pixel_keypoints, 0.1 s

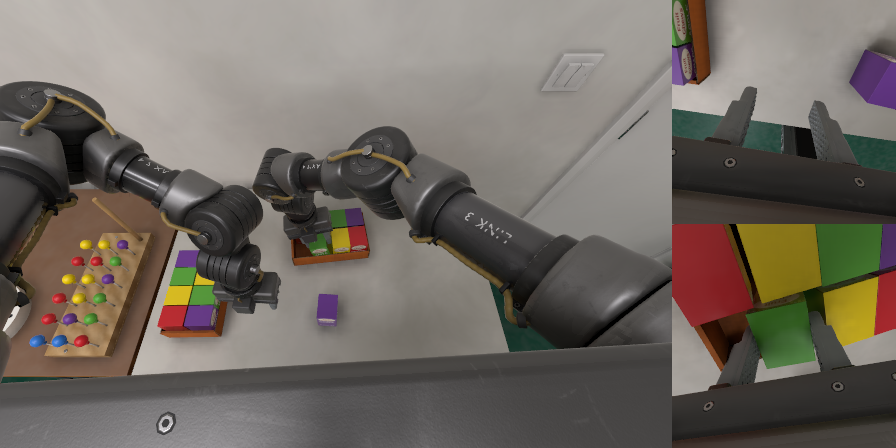R -48 46 802, 21 50 84, 97 -21 -12, 46. L -164 168 634, 0 53 85, 100 4 -2, 52. Base. Head -3 58. Camera 775, 0 -53 -85

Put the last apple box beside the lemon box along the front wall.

R468490500469527501494520499 L409585500445617500401614501 B500500500 E500499
